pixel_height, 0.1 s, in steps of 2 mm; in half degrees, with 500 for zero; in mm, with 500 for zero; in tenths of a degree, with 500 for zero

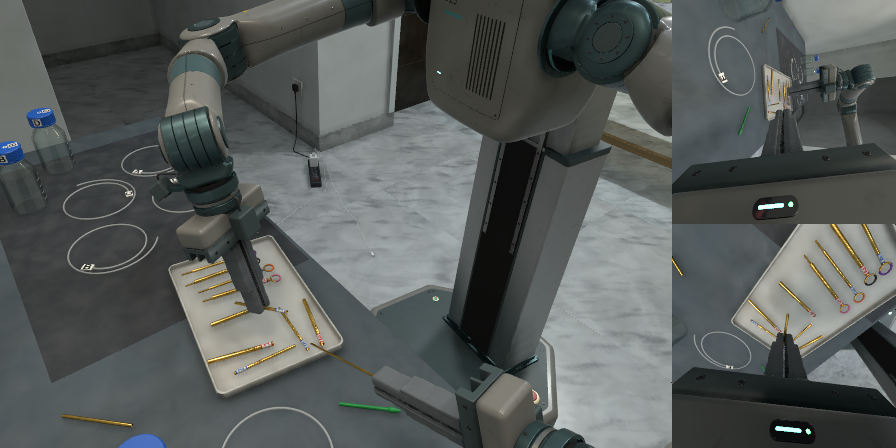R -117 547 529, 23 96 -13, 47 1 88, 4. L 57 480 340, -64 34 68, -24 -94 25, 3. Base. Camera 1425, 0 61 80, 100 0 0

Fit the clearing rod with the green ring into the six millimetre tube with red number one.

R246292437505455513496 L387383472500500500502 B500500500
